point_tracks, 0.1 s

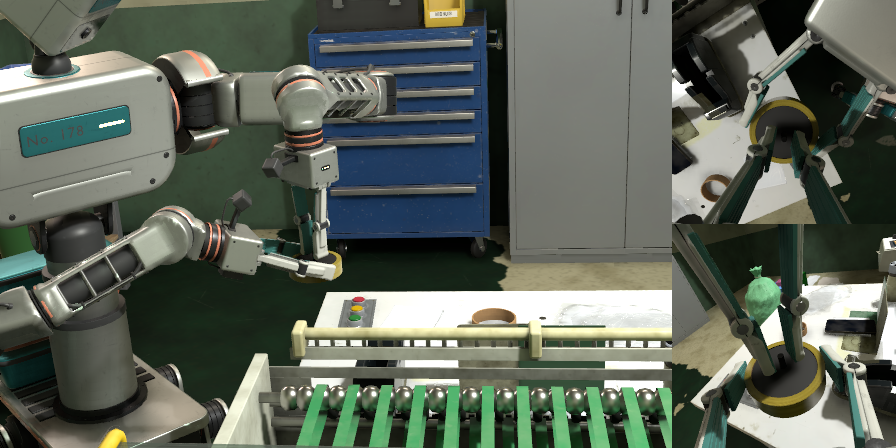R -36 65 1720, 89 18 43, 37 29 -88, 90. L -38 37 1710, 8 93 35, -66 -22 72, 21. Camera 837, -7 -94 -34
0: (249.7, 248.8, 1.669)
1: (303.1, 250.3, 1.769)
2: (325.5, 271.2, 1.671)
10: (306.7, 178.1, 1.668)
11: (305.1, 241.8, 1.725)
12: (320.6, 247.4, 1.695)

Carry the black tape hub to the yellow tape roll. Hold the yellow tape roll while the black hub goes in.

0: (249.6, 248.7, 1.669)
1: (303.9, 251.0, 1.765)
2: (324.6, 270.4, 1.675)
10: (307.3, 178.1, 1.668)
11: (302.9, 240.9, 1.729)
12: (322.9, 248.3, 1.691)
